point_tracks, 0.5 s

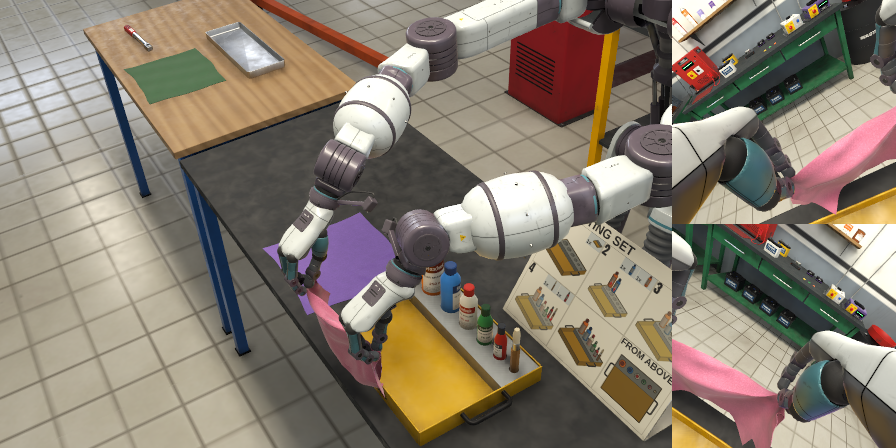R -54 116 1582, 10 78 62, -83 41 -38, 0, tips 24 63 149, 30 83 153, 6 57 153. L 63 232 1439, 10 77 64, 83 -42 37, 0, tips 21 -44 153, 30 -62 154, 6 -60 153. Base. Camera 1288, -9 -77 -63
0: (301.3, 234.7, 1.508)
1: (313.0, 277.5, 1.586)
2: (304.8, 281.7, 1.578)
3: (0.024, 0.063, 0.149)
4: (0.030, 0.083, 0.153)
5: (0.006, 0.057, 0.153)
10: (363.8, 301.9, 1.363)
11: (373.2, 344.3, 1.443)
12: (364.5, 349.4, 1.435)
13: (0.021, -0.044, 0.153)
14: (0.030, -0.062, 0.154)
15: (0.006, -0.060, 0.153)
base: (0.000, 0.000, 0.000)

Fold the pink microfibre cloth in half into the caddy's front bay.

0: (325.6, 256.8, 1.512)
1: (335.8, 298.6, 1.590)
2: (327.3, 302.5, 1.583)
3: (0.022, 0.064, 0.149)
5: (0.006, 0.056, 0.152)
10: (382.9, 330.3, 1.361)
11: (391.3, 371.8, 1.440)
12: (382.1, 376.4, 1.433)
13: (0.023, -0.057, 0.149)
14: (0.029, -0.055, 0.152)
15: (0.006, -0.059, 0.153)
